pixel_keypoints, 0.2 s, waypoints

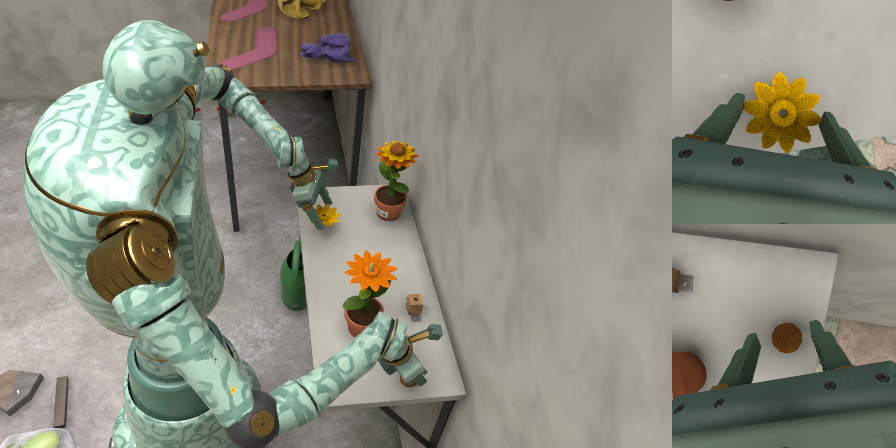R 165 312 1225, 35 49 80, 48 64 -60, 58. L -34 -30 1531, 39 71 59, -22 69 -69, 87. Base. Camera 1131, 5 -70 -71

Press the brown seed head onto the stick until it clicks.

R560687500 L472420432485494434497457433 B500500500
